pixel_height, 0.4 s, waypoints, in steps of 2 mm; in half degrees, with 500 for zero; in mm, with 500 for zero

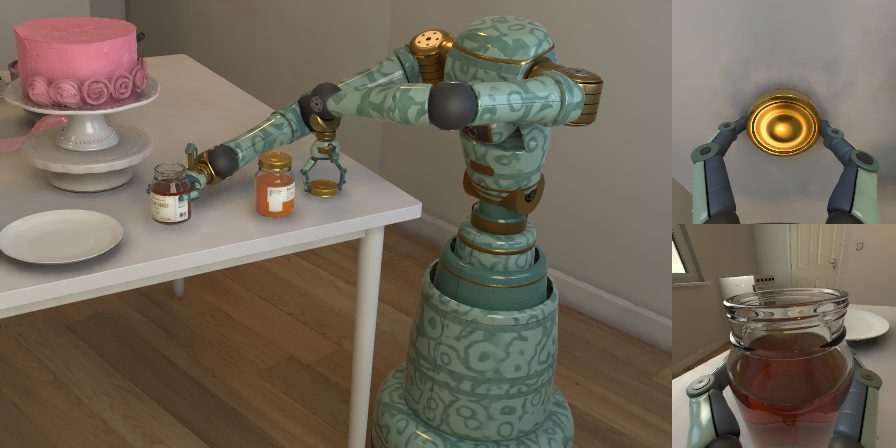R -265 626 1430, -41 0 -91, -91 0 41, 54, tips 0 -30 95, 0 35 95. L 7 666 1593, 0 100 0, -97 0 -25, 53, tips 0 32 96, 0 -32 97. Camera 1438, 2 42 91, 100 -5 0

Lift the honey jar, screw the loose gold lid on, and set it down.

R167188411500500500485t500535488i500445469 L323181391500497500485t500485499i500523496
